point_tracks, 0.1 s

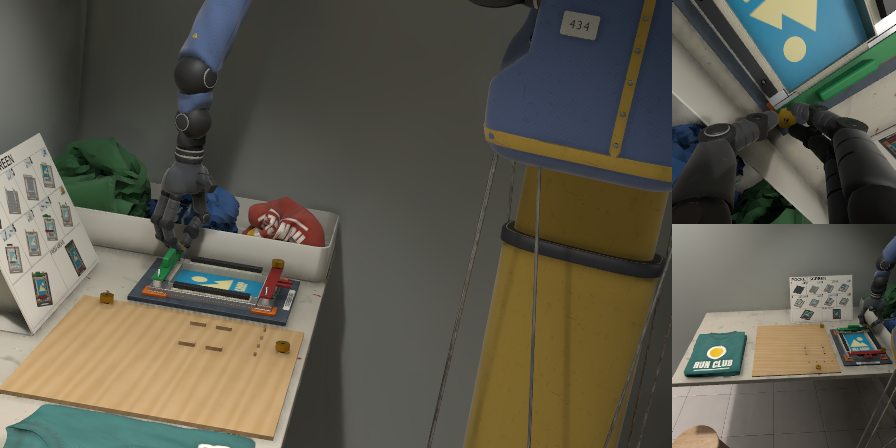R -338 34 2302, -15 95 28, -67 11 -73, 14, tips 0 -19 176, 15 18 177, -15 17 177. Camera 803, 15 -95 -28
0: (184.7, 185.4, 2.268)
1: (184.6, 237.7, 2.314)
2: (172.5, 239.6, 2.289)
3: (0.000, -0.019, 0.176)
4: (0.015, 0.018, 0.177)
5: (-0.015, 0.017, 0.177)

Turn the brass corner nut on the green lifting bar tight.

0: (185.0, 184.8, 2.266)
1: (183.6, 238.2, 2.304)
2: (174.4, 238.0, 2.296)
3: (0.000, -0.009, 0.172)
4: (0.015, 0.011, 0.175)
5: (-0.015, 0.010, 0.175)
